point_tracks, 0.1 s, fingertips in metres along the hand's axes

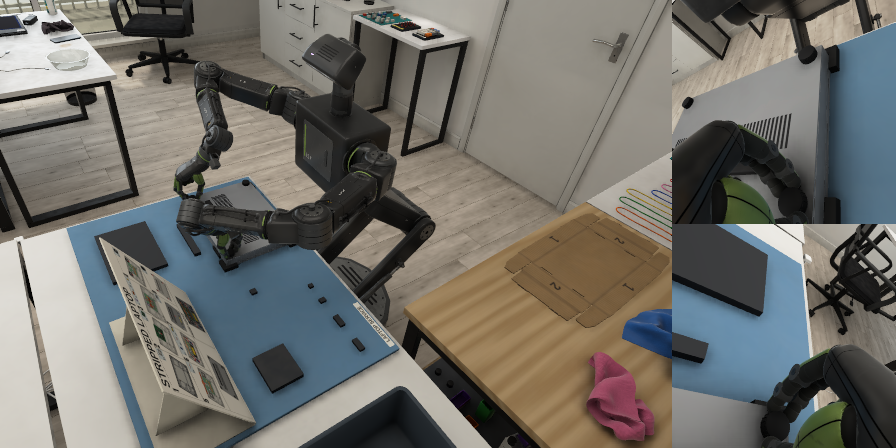R -465 -89 1469, -7 77 63, -97 9 -22, 18, tips 15 29 124, 25 62 126, 6 63 125, -10 43 56, -22 42 51. L -300 75 1289, -8 77 64, -43 55 -71, 18, tips 16 -29 124, 24 -62 126, 7 -63 125, -10 -42 56, -22 -42 51. Base. Camera 954, 7 -77 -64
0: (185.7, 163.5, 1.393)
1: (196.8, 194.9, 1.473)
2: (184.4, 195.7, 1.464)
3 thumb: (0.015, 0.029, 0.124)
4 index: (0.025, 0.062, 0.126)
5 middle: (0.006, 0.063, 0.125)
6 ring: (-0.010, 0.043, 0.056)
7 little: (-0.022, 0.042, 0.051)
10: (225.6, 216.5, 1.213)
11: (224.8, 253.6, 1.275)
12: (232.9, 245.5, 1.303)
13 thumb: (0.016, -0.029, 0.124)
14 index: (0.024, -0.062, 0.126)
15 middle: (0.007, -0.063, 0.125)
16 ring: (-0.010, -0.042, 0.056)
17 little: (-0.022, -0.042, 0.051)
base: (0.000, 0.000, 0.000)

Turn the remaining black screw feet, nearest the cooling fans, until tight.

0: (185.7, 163.7, 1.392)
1: (193.9, 195.9, 1.468)
2: (187.0, 194.9, 1.469)
3 thumb: (0.017, 0.041, 0.121)
4 index: (0.023, 0.055, 0.124)
5 middle: (0.006, 0.058, 0.124)
6 ring: (-0.010, 0.043, 0.055)
7 little: (-0.021, 0.041, 0.052)
10: (225.3, 216.7, 1.213)
11: (225.5, 251.6, 1.282)
12: (232.5, 248.0, 1.295)
13 thumb: (0.016, -0.042, 0.121)
14 index: (0.023, -0.054, 0.123)
15 middle: (0.006, -0.056, 0.122)
16 ring: (-0.011, -0.042, 0.056)
17 little: (-0.021, -0.041, 0.051)
